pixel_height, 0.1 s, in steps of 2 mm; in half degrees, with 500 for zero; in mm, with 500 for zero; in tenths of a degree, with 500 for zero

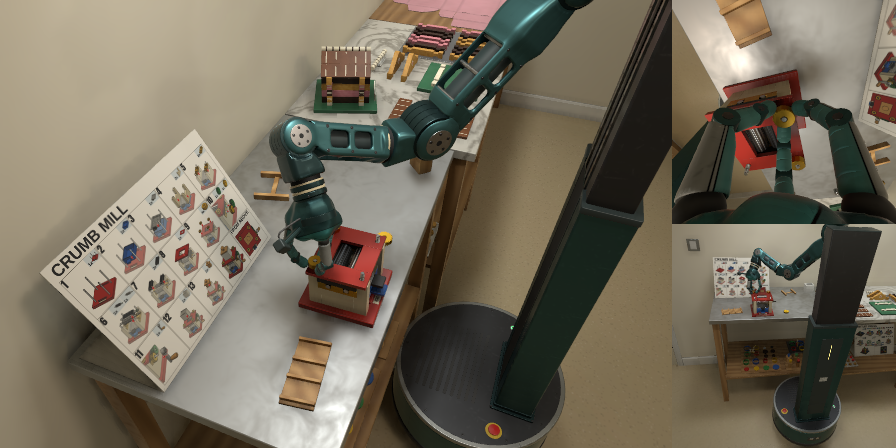R -42 707 640, -1 100 1, -46 -1 89, 24, tips 0 -20 153, 17 10 153, -18 11 153. Base. Camera 1700, 0 69 72, 100 0 0

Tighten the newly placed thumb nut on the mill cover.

R314260496500529499484t500504498i496498498m505497498
